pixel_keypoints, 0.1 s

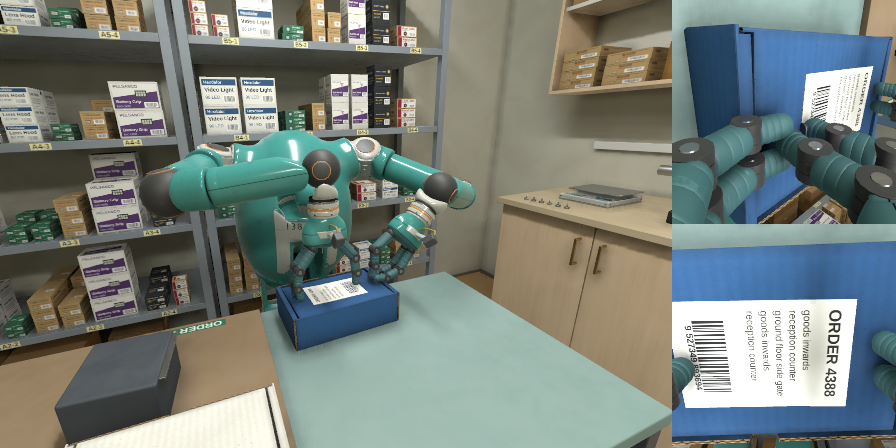R -17 124 651, 4 97 26, -91 14 -39, 111, tips 0 -65 145, 12 61 146, -12 64 146. L 84 106 686, -62 78 -7, -68 -58 -45, 0, tips 0 4 144, 12 -3 145, -12 -1 145. Base. Camera 392, -3 -95 -30

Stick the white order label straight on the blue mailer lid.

R489509501509587487473600517t500529502i500478502m500477502 L570510500533570499541580503t500499500i500498501m500499500 B500500500
